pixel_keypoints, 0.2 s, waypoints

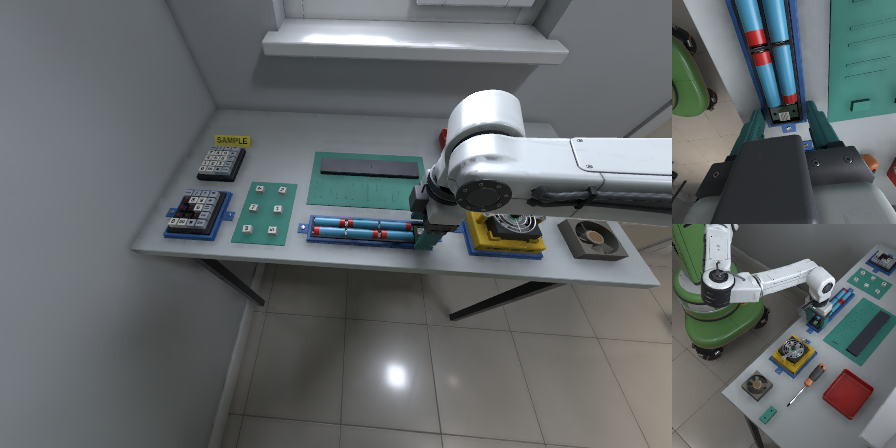R 173 11 456, 0 52 85, 7 -85 52, 61. Base. Camera 421, 0 -52 -85

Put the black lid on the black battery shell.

R610443476587529480582477482 B500500500
